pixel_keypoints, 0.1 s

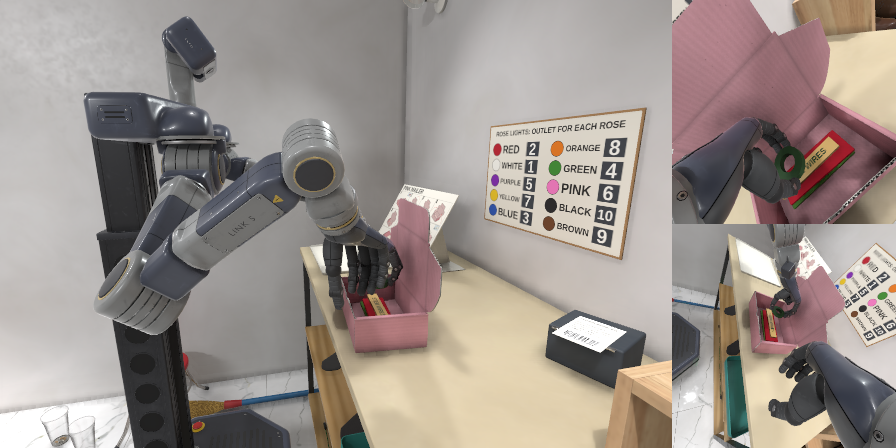R 18 106 523, 2 98 21, 47 -19 86, 42, tips 15 18 124, 21 75 126, 4 75 126, -12 76 121, -27 77 109. L 103 135 826, 2 98 21, -100 0 9, 45, tips 15 -15 124, 24 -75 125, 6 -75 125, -10 -41 60, -21 -40 54. Base. Camera 414, -2 -98 -21

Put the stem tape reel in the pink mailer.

R509487501502611505518591497t500500500i500501500r500500500l500500500 L544531495534601494554602496t500494499i500503500m500503499r500500500l500500500 B500500500
